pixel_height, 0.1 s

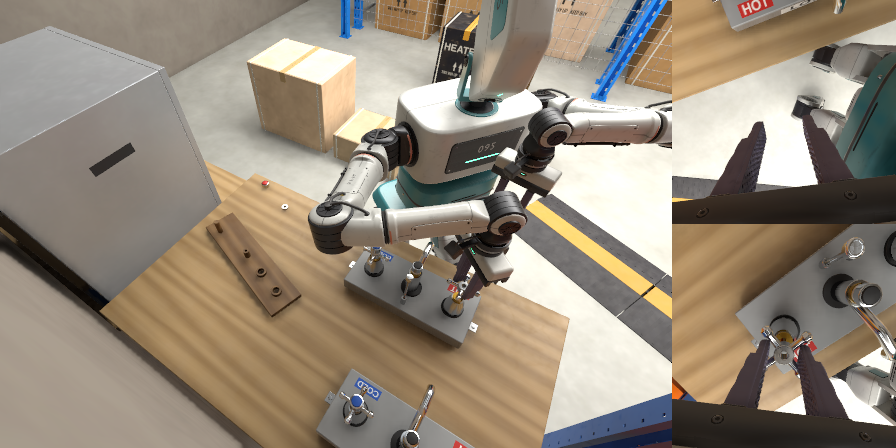R 279 709 384, 0 100 0, -23 0 97, 35. L 413 672 574, 0 100 1, -72 0 69, 45. Base. Camera 870, -2 78 63, 100 3 0

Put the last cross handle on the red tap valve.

R462286155500500500490 B500500500
